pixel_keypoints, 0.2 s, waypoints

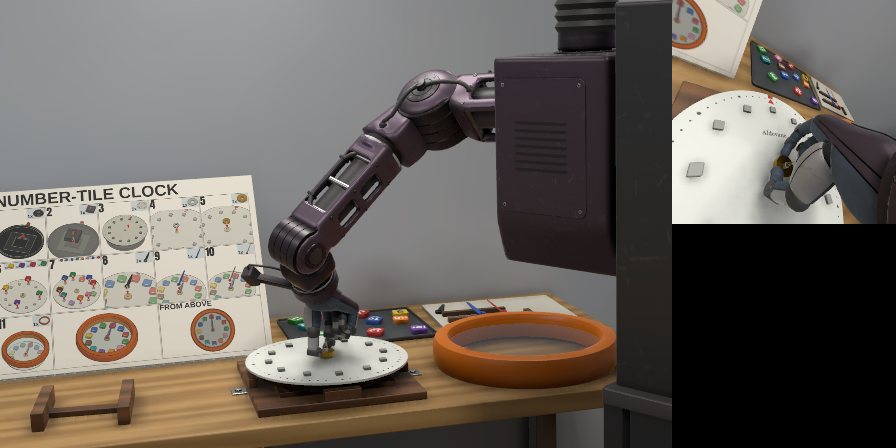R -15 186 1589, 3 99 17, 41 -17 90, 9, tips 17 24 91, 17 53 92, 5 38 53, -9 36 47, -18 35 42. Base. Camera 1276, -4 -98 -17

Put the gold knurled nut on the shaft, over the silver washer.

R489571499490699497494689501t499497500i500503500m500500500r500500500l501499501 B500500500
